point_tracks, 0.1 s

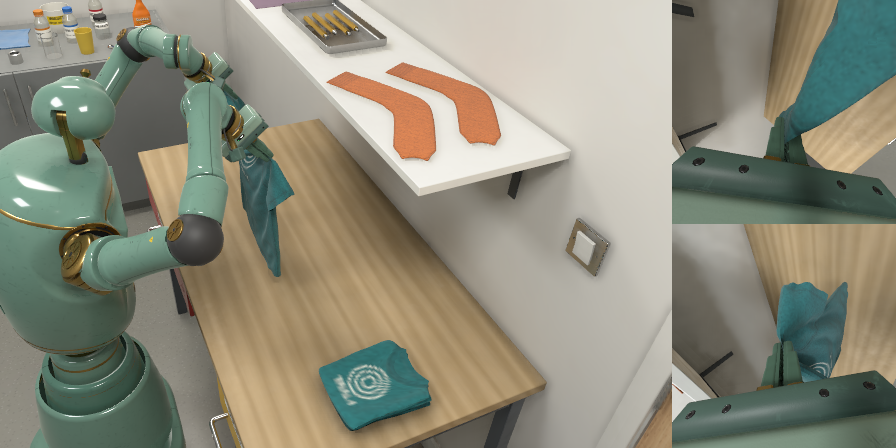R -155 -153 1318, 48 36 80, -73 67 14, 2. L -271 -331 1550, 43 30 85, -73 66 14, 3. Base. Camera 1142, 3 -78 -62
0: (231.0, 126.8, 1.222)
1: (268.3, 149.8, 1.317)
2: (261.1, 156.7, 1.320)
10: (201.3, 71.0, 1.448)
11: (227.2, 98.1, 1.552)
12: (233.4, 92.1, 1.548)
base: (0.000, 0.000, 0.000)

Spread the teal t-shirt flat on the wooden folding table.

0: (228.9, 130.8, 1.225)
1: (266.2, 153.6, 1.320)
2: (259.1, 160.3, 1.323)
10: (200.2, 74.5, 1.452)
11: (226.4, 101.0, 1.555)
12: (231.9, 95.7, 1.553)
